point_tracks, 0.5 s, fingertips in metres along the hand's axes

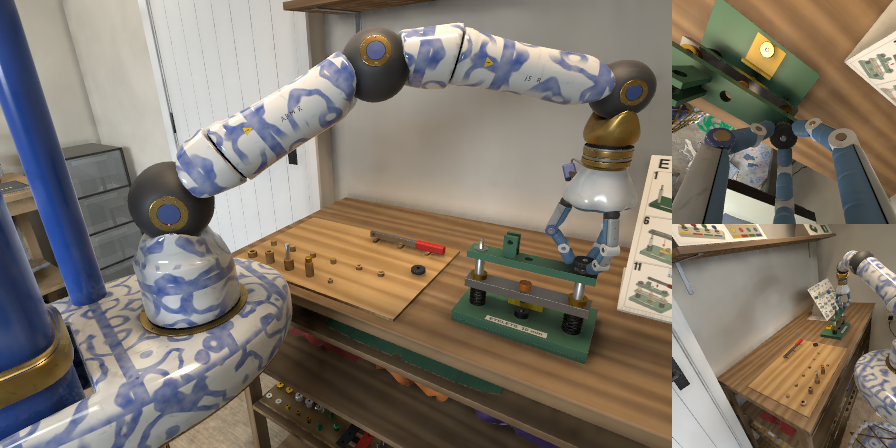R 390 54 625, 6 92 39, 84 16 -52, 25, tips 0 -20 146, 17 9 146, -18 11 147. Base. Camera 464, -6 -92 -38
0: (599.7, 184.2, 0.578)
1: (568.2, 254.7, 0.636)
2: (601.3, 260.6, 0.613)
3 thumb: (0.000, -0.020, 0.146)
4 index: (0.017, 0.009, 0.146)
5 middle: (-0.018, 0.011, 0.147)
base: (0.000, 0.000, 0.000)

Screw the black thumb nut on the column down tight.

0: (598.3, 183.8, 0.577)
1: (579.9, 253.2, 0.637)
2: (588.4, 262.2, 0.610)
3 thumb: (0.000, -0.009, 0.141)
4 index: (-0.001, 0.004, 0.137)
5 middle: (-0.002, -0.003, 0.137)
